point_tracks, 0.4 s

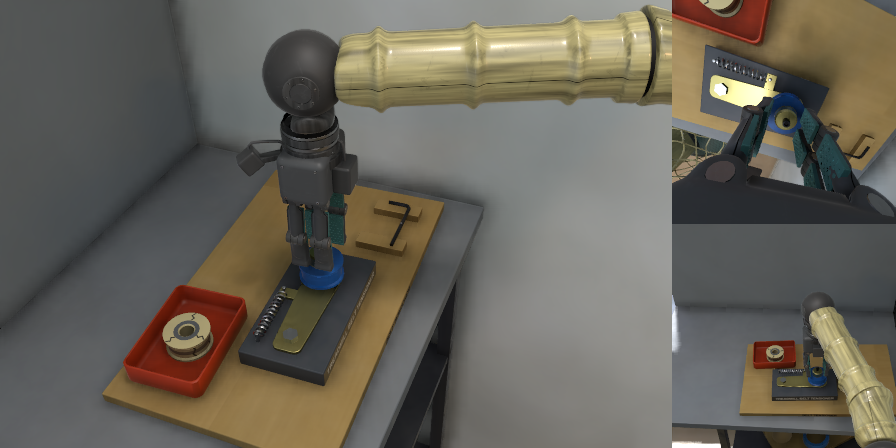R -21 22 835, 4 76 65, 32 -63 71, 38. Camera 660, -5 -77 -64
0: (311.6, 161.6, 0.758)
1: (310.0, 256.4, 0.815)
2: (325.7, 226.0, 0.856)

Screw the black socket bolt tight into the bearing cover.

0: (322.8, 160.4, 0.757)
1: (320.3, 256.2, 0.812)
2: (335.5, 226.4, 0.854)
